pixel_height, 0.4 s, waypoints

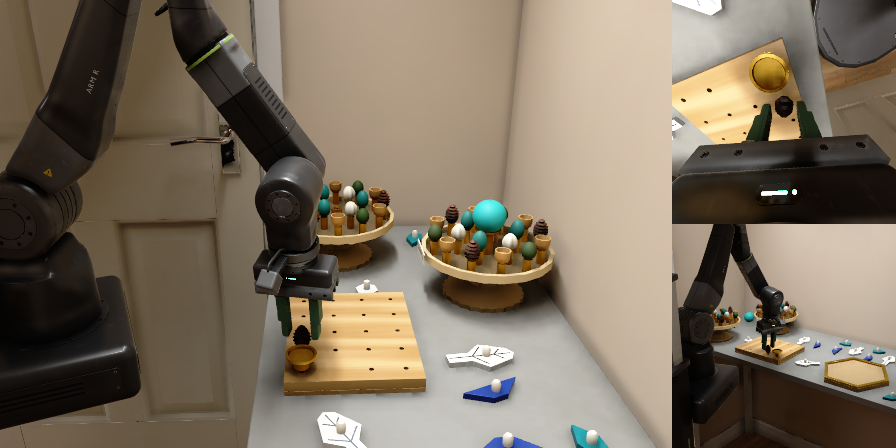R -56 493 784, 3 99 14, -97 0 23, 33. Base. Camera 559, 0 39 92, 100 1 0

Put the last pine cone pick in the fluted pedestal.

R301335051 B500500500
